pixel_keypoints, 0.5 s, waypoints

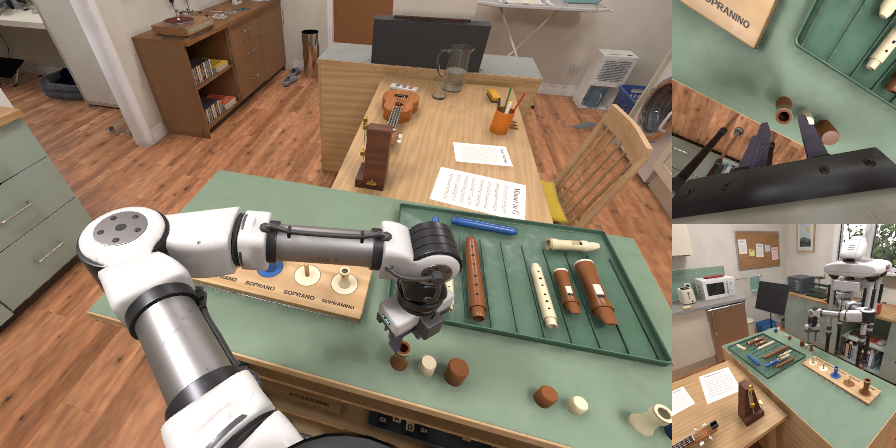R 124 199 580, 0 72 69, 87 -33 35, 39. Base. Camera 644, 0 -73 -69

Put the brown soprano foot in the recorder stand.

R580609500563689485574647514
